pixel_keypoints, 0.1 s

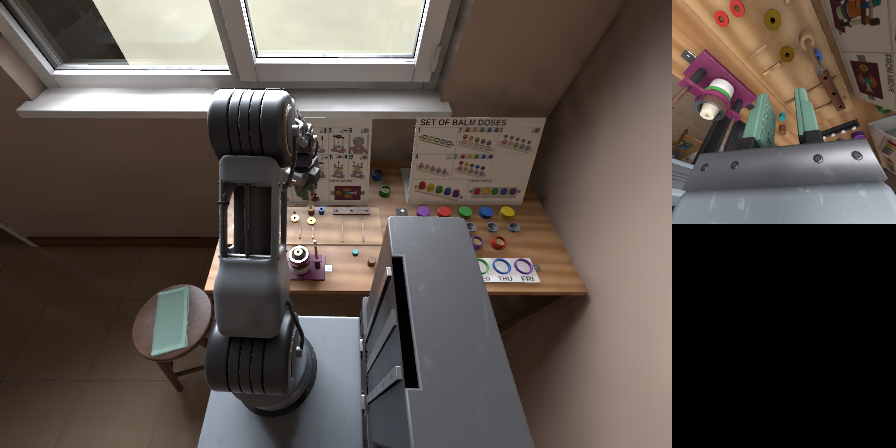R -92 -101 858, 1 59 81, 42 -74 53, 25. Base. Head -89 54. Camera 1547, 0 -58 -81

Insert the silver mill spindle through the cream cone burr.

R465388521466441521474427519 B500500500
